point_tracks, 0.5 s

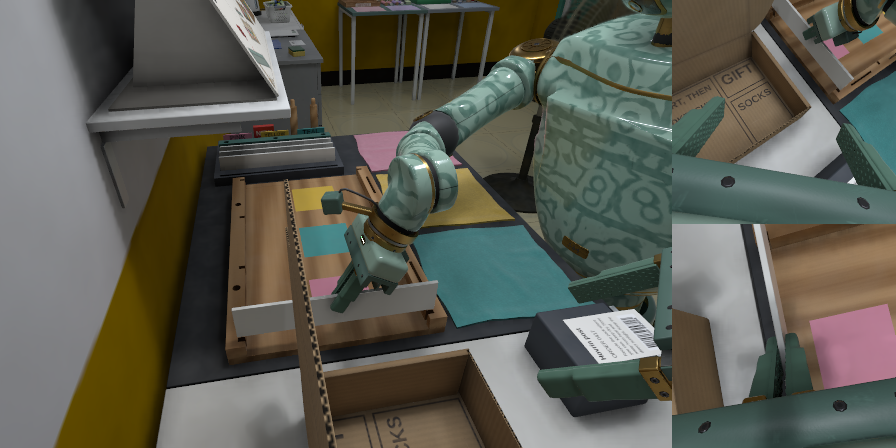R 5 110 605, -48 77 42, -18 -56 81, 5. L 203 91 357, -57 36 74, 57 -47 67, 110. Base. Camera 522, -1 -82 -57
0: (382.4, 236.7, 0.555)
1: (339.9, 305.6, 0.595)
2: (336.7, 293.2, 0.616)
10: (759.2, 298.7, 0.268)
11: (586.1, 286.3, 0.400)
12: (556.6, 386.5, 0.313)
base: (0.000, 0.000, 0.000)

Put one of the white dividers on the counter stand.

0: (382.9, 239.5, 0.557)
1: (340.2, 306.7, 0.599)
2: (337.6, 296.8, 0.616)
10: (759.4, 298.8, 0.268)
11: (586.3, 286.3, 0.400)
12: (556.8, 386.5, 0.313)
